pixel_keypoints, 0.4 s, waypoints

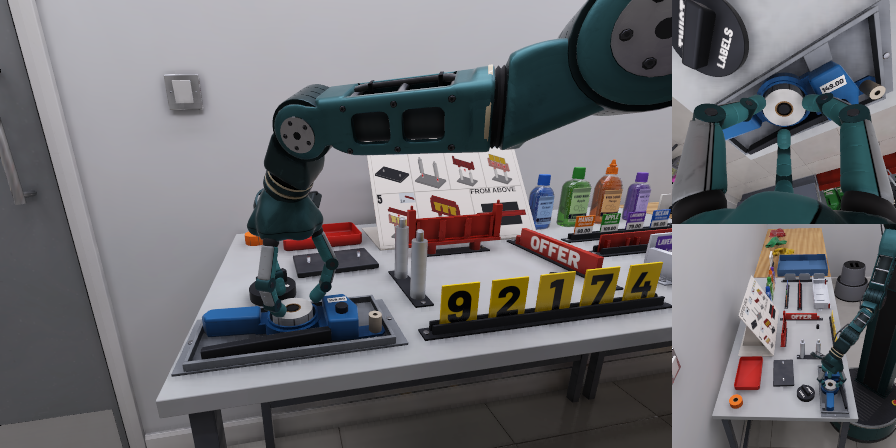R -64 101 453, 3 96 27, 63 19 -75, 50, tips 0 -33 152, 29 17 153, -29 17 152. Base. Camera 273, -3 -96 -27

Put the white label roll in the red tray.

R450493507444601503467626511i500500500m500500500 B500500499
